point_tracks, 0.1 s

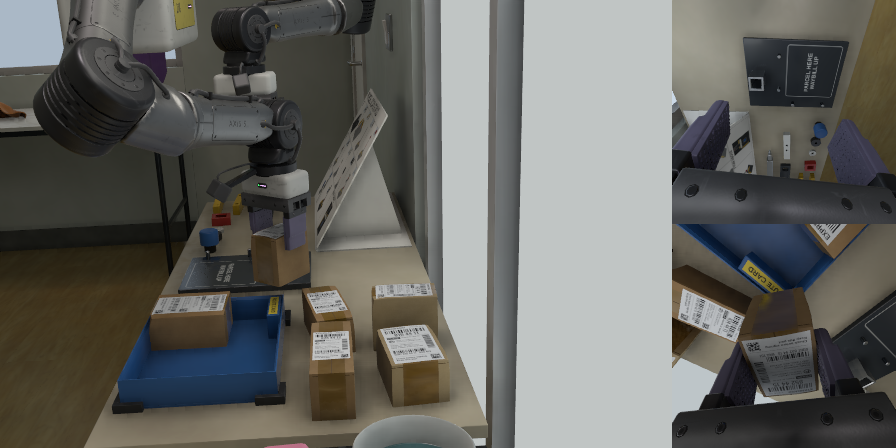R -87 19 1175, 5 95 29, -80 -14 59, 54. L -146 -148 1291, 5 96 26, -99 1 13, 94. Base. Camera 496, -5 -96 -29
0: (271.9, 158.6, 1.140)
1: (296.3, 239.1, 1.153)
2: (260.0, 231.9, 1.197)
10: (242.7, 62.1, 1.260)
11: (215.3, 135.8, 1.298)
12: (281.6, 133.9, 1.283)
base: (0.000, 0.000, 0.000)

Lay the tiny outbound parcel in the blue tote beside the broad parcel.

0: (263.3, 160.3, 1.131)
1: (289.3, 240.1, 1.150)
2: (250.1, 235.4, 1.182)
10: (242.7, 62.1, 1.259)
11: (215.3, 135.8, 1.298)
12: (281.6, 133.9, 1.283)
